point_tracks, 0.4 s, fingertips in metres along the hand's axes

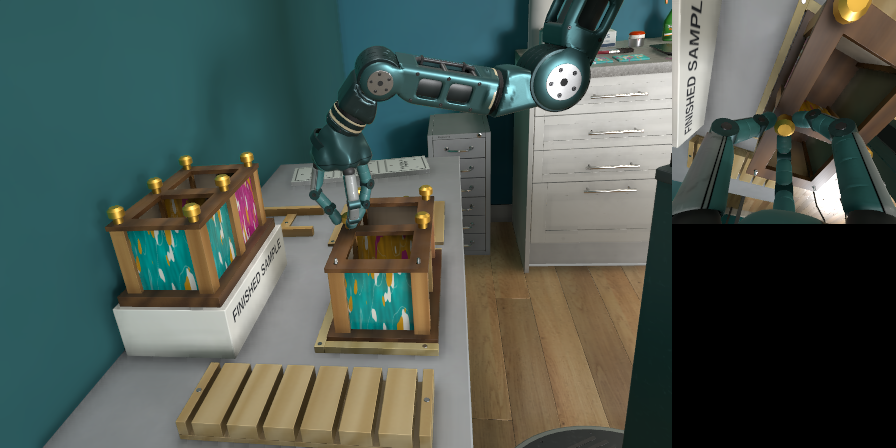R 21 -13 932, 11 91 40, 95 1 -30, 20, tips 0 -19 152, 17 10 152, -14 8 151. Base. Camera 525, -11 -91 -40
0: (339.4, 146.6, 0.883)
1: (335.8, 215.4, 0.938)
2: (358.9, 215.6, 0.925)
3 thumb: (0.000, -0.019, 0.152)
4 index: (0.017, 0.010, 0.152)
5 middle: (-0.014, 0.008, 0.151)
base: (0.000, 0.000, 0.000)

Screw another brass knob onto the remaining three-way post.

0: (339.9, 146.9, 0.883)
1: (344.2, 213.8, 0.941)
2: (351.1, 218.1, 0.921)
3 thumb: (0.000, -0.007, 0.147)
4 index: (0.004, 0.003, 0.145)
5 middle: (-0.004, 0.002, 0.145)
